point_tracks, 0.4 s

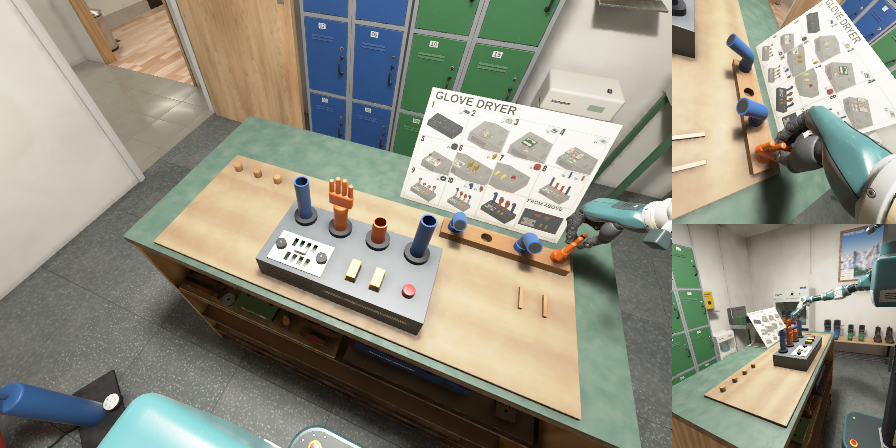R 527 36 664, 0 61 79, -45 -71 55, 3, tips 14 37 125, 24 54 126, 7 56 125, -9 40 62, -21 40 56. Base. Camera 662, 0 -62 -79
0: (616.5, 202.8, 0.570)
1: (581.0, 243.2, 0.658)
2: (571.7, 235.4, 0.671)
3: (0.014, 0.037, 0.125)
4: (0.024, 0.054, 0.126)
5: (0.007, 0.056, 0.125)
6: (-0.009, 0.040, 0.062)
7: (-0.021, 0.040, 0.056)
base: (0.000, 0.000, 0.000)

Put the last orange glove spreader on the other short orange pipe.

0: (641.9, 176.6, 0.516)
1: (598.8, 223.8, 0.606)
2: (589.7, 216.8, 0.617)
3: (0.017, 0.056, 0.118)
4: (0.022, 0.044, 0.123)
5: (0.005, 0.048, 0.122)
6: (-0.010, 0.040, 0.058)
7: (-0.021, 0.041, 0.054)
